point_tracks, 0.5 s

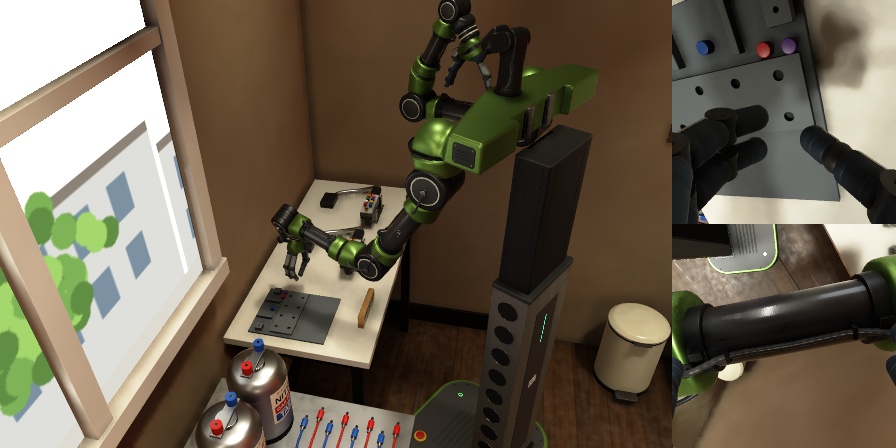R 408 -420 1790, 5 82 57, -71 -38 60, 126, tips 0 -75 146, 12 74 147, -12 74 147. L -135 175 2037, -5 94 34, 58 -25 78, 20, tips 0 19 146, 12 -18 146, -12 -18 146. Base. Camera 2261, -5 -82 -58
0: (471.3, 47.3, 1.721)
1: (488.7, 91.8, 1.746)
2: (448.5, 80.6, 1.833)
3: (0.000, -0.075, 0.146)
4: (0.012, 0.074, 0.147)
5: (-0.012, 0.074, 0.147)
10: (297.3, 241.1, 1.997)
11: (299.8, 271.3, 2.053)
12: (292.6, 274.9, 2.022)
13: (0.000, 0.019, 0.146)
14: (0.012, -0.018, 0.146)
15: (-0.012, -0.018, 0.146)
base: (0.000, 0.000, 0.000)

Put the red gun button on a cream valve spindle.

0: (471.2, 47.3, 1.720)
1: (488.7, 91.8, 1.746)
2: (448.4, 80.6, 1.833)
10: (284.8, 259.9, 1.996)
11: (285.1, 289.2, 2.054)
12: (277.4, 292.7, 2.023)
15: (-0.012, -0.017, 0.146)
